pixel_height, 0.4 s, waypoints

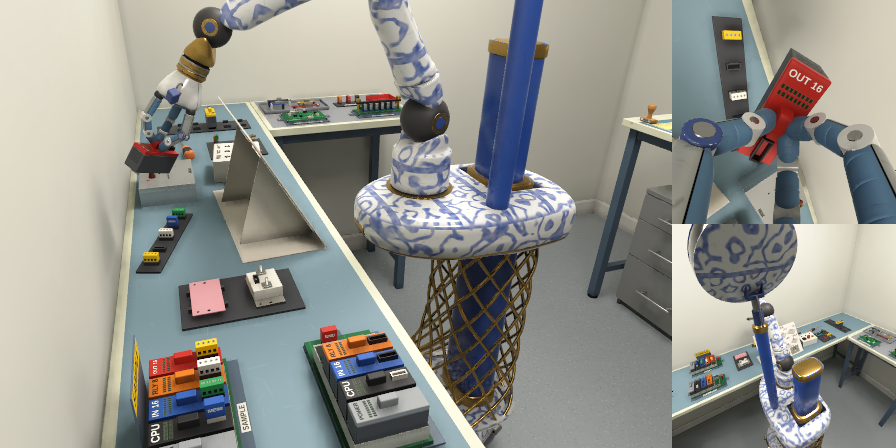R -362 326 1021, -50 85 -14, -79 -38 49, 5, tips 0 -15 146, 5 7 143, -5 7 143. Base. Camera 578, 0 45 89, 100 0 0

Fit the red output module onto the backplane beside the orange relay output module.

R158140253500500500519t500528482i474482476m526481476 B503542500
